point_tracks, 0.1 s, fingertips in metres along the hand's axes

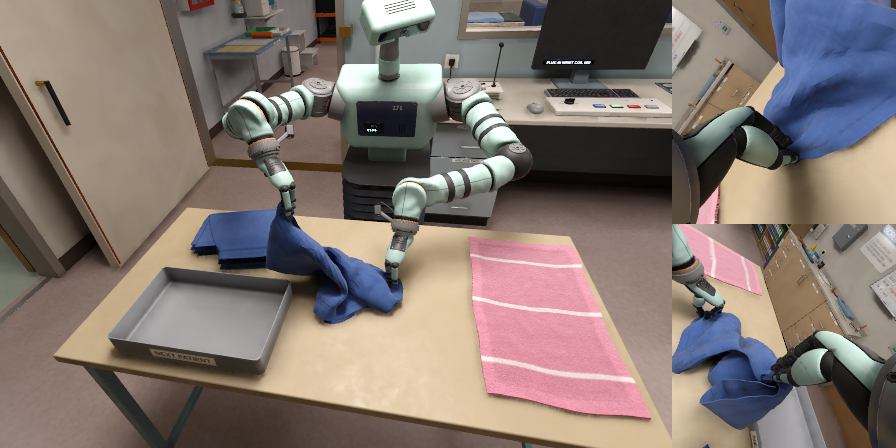R -103 -33 769, 5 80 60, 48 51 -71, 0, tips 11 37 105, 19 45 106, 3 52 104. L 136 131 875, 3 83 56, 33 -54 78, 0, tips 12 -30 105, 18 -42 105, 3 -43 106. Base. Camera 653, -5 -80 -60
0: (278.5, 156.3, 0.696)
1: (284.8, 205.3, 0.776)
2: (288.4, 209.8, 0.762)
3 thumb: (0.011, 0.037, 0.105)
4 index: (0.019, 0.045, 0.106)
5 middle: (0.003, 0.052, 0.104)
10: (394.0, 237.3, 0.808)
11: (391.9, 274.5, 0.883)
12: (390.2, 279.9, 0.868)
13 thumb: (0.012, -0.030, 0.105)
14 index: (0.018, -0.042, 0.105)
15 middle: (0.003, -0.043, 0.106)
base: (0.000, 0.000, 0.000)

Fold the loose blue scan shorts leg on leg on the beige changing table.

0: (278.6, 156.3, 0.696)
1: (284.8, 205.3, 0.775)
2: (288.4, 209.8, 0.761)
3 thumb: (0.019, 0.079, 0.075)
4 index: (0.013, 0.011, 0.085)
5 middle: (0.004, 0.042, 0.099)
10: (393.9, 238.1, 0.810)
11: (391.9, 275.1, 0.885)
12: (390.2, 280.5, 0.870)
13 thumb: (0.019, -0.075, 0.075)
14 index: (0.015, -0.012, 0.086)
15 middle: (0.005, -0.027, 0.095)
